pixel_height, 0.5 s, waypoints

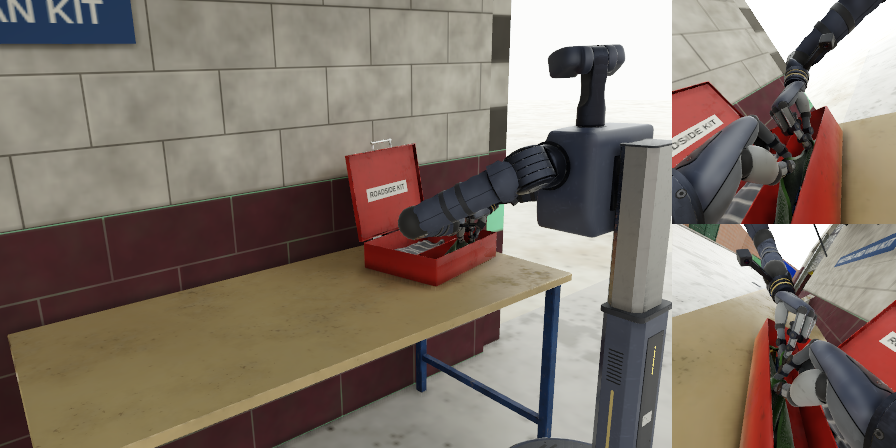R 481 590 1943, -26 92 -31, -81 -38 -46, 0, tips 15 41 125, 22 55 126, 7 45 63, -10 43 56, -22 42 51. L 432 572 1902, 23 83 51, -23 56 -80, 0, tips 16 -38 125, 17 -54 126, 7 -45 63, -10 -43 56, -22 -42 51. Base. Camera 697, -1 25 97, 100 4 0

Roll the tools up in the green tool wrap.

R471238107500500500501t502519493i497481492m500500500r500500500l500500500 L459239117497502500500t501480492i504521491m500500500r500500500l501500500 B500500500
